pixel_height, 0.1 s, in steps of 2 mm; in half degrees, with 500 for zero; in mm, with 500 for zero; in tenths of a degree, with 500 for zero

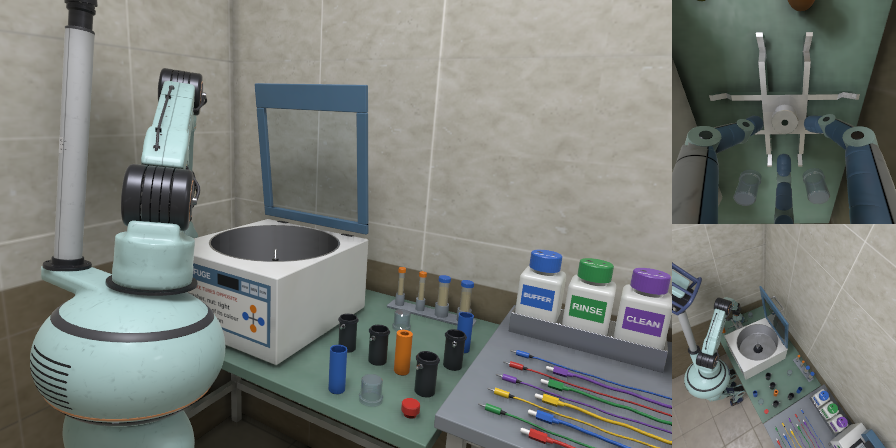R -454 508 1415, 0 100 1, -45 -1 89, 54, tips 0 -35 146, 30 17 147, -30 17 147. Base. Camera 1296, 1 24 97, 100 -4 0

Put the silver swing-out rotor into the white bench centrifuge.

R182273383500500500492t500503500i496498500m504498500
